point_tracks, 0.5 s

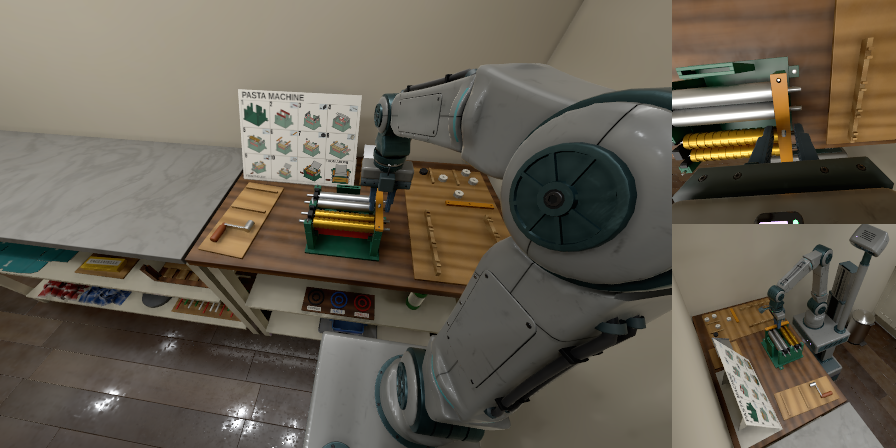R 113 -46 577, -1 70 71, 99 10 -8, 29. Base. Camera 538, 0 -66 -75
0: (387.0, 163.3, 0.492)
1: (369.2, 204.1, 0.579)
2: (388.5, 205.8, 0.575)
base: (0.000, 0.000, 0.000)

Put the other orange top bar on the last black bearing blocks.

0: (404.2, 146.6, 0.475)
1: (382.0, 189.7, 0.567)
2: (404.2, 194.1, 0.555)
